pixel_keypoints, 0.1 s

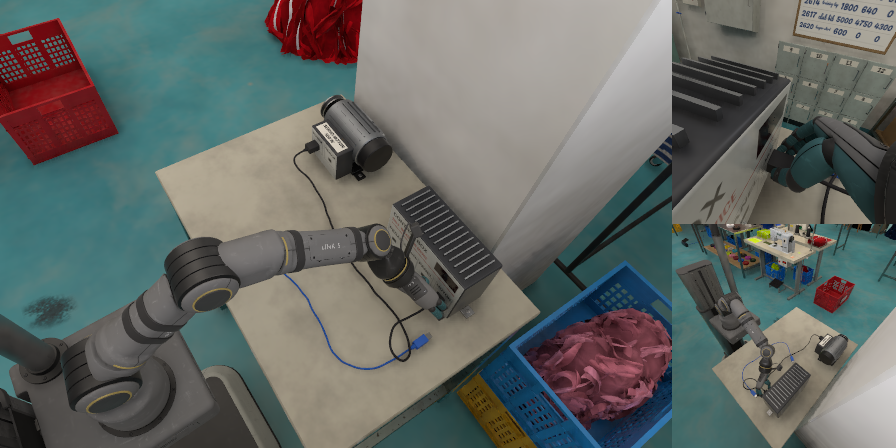R 206 152 943, 45 24 86, 47 75 -46, 18, tips 8 27 103, 16 56 105, 2 58 105. Base. Camera 925, 3 -54 -84

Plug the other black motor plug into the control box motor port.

R584598502597600500604614507t509529486i501479492m501489496 B500500500
